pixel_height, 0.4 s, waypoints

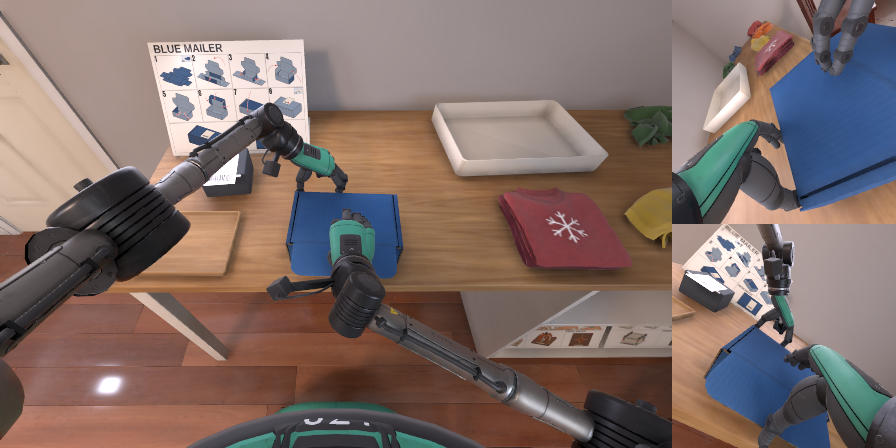R 8 485 315, -2 92 39, 2 -39 92, 96, tips 16 -16 120, 22 104 125, 4 106 125, -12 107 121, -28 105 102. L -39 520 505, -1 100 7, -100 -1 -5, 73, tips 15 -3 124, 23 -91 125, 6 -91 125, -10 -41 66, -21 -39 60. Base. Head 0 49. Camera 585, 0 79 61, 100 0 0

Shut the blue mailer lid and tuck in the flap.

R339249127502500500500t500502502i500502500m500500500r500500500l500500500 L319191066500500500499t500500500i500500500m500501500r500500500l500500500 B500500500 E500499
